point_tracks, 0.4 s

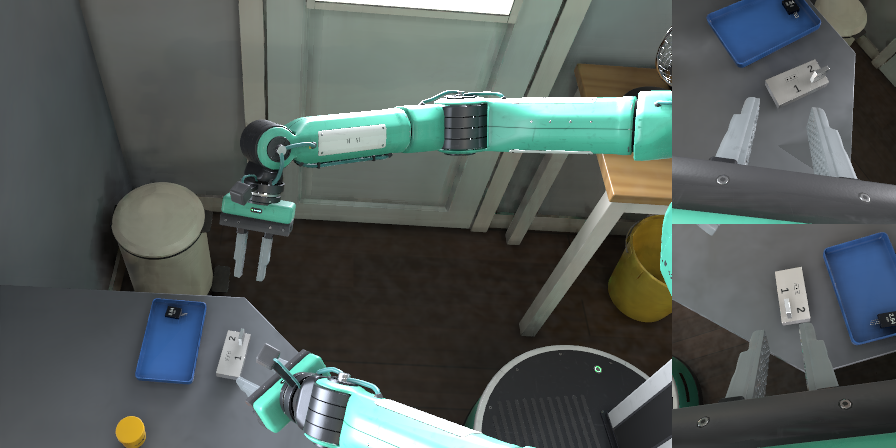R -140 76 1091, -16 96 22, -98 -17 3, 26. L -119 226 1009, -57 -5 82, 70 -55 45, 40. Camera 1079, 7 -57 -82
0: (259.3, 198.4, 1.065)
1: (262.9, 272.2, 1.090)
2: (235.4, 267.3, 1.092)
10: (298.0, 393.8, 0.911)
11: (270.9, 360.2, 1.023)
12: (241.1, 386.1, 0.996)

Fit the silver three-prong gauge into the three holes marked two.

done
